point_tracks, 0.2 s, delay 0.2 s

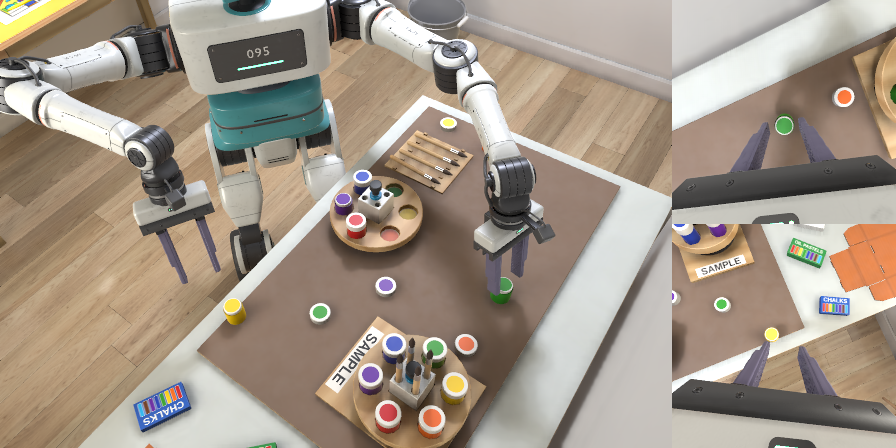R -259 87 1064, 18 82 54, -92 33 -19, 52. L 333 107 1101, 17 71 69, -80 50 -33, 54. Base. Camera 1790, -6 -61 -79
0: (177.0, 216.4, 0.999)
1: (216.7, 262.1, 1.071)
2: (179.6, 275.5, 1.057)
10: (507.2, 235.0, 1.019)
11: (491.2, 287.8, 1.089)
12: (517.7, 267.5, 1.113)
base: (0.000, 0.000, 0.000)

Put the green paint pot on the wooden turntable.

0: (177.0, 216.3, 0.999)
1: (216.7, 262.0, 1.071)
2: (179.6, 275.4, 1.057)
10: (504.0, 244.1, 1.041)
11: (488.6, 295.3, 1.111)
12: (514.6, 275.2, 1.135)
